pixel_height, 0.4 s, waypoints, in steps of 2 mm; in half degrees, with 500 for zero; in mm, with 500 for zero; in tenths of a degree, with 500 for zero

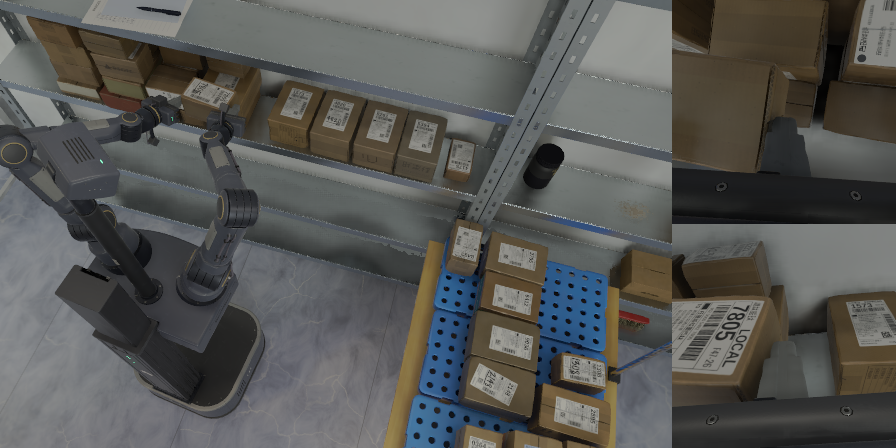R -291 1330 1156, 17 34 93, 98 6 -20, 0. L -468 1328 1190, 50 34 80, -86 7 51, 0. Base. Camera 2583, 2 87 49, 100 -2 0

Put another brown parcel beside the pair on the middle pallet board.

R232107627500497501501 L183099628500503499501 B497496500
